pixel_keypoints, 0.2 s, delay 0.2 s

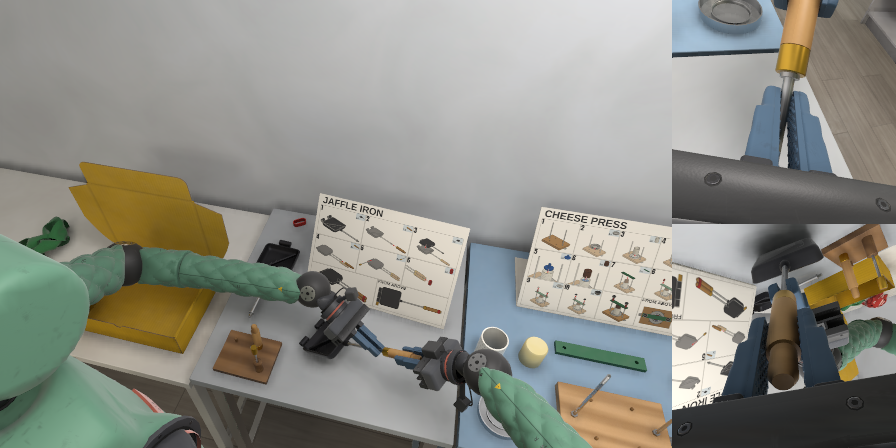R 154 296 1029, -64 7 76, -65 48 -59, 21. L 97 297 1092, 74 67 -10, -60 58 -55, 8. Base. Camera 1136, -1 -70 -72

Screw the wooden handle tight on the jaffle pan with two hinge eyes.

R611708500570694494564694506 L502633500537689502542680498 B500500500
